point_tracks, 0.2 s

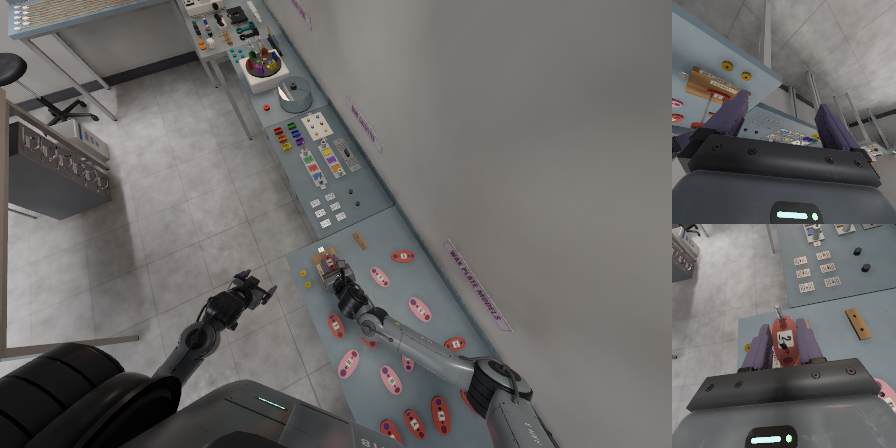R -23 135 845, -35 -45 82, 90 -40 16, 35. L -254 194 784, 9 -8 99, -86 -50 4, 94. Base. Camera 984, 0 -36 -93
0: (340.8, 282.1, 0.746)
1: (321.6, 263.7, 0.841)
2: (335.3, 257.1, 0.850)
10: (241.5, 294.7, 0.665)
11: (244.6, 272.3, 0.786)
12: (273.5, 289.8, 0.782)
base: (0.000, 0.000, 0.000)

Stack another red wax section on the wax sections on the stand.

0: (340.6, 283.5, 0.779)
1: (326.3, 263.6, 0.876)
2: (331.1, 261.3, 0.879)
10: (241.6, 294.8, 0.665)
11: (244.6, 272.4, 0.786)
12: (273.6, 289.9, 0.782)
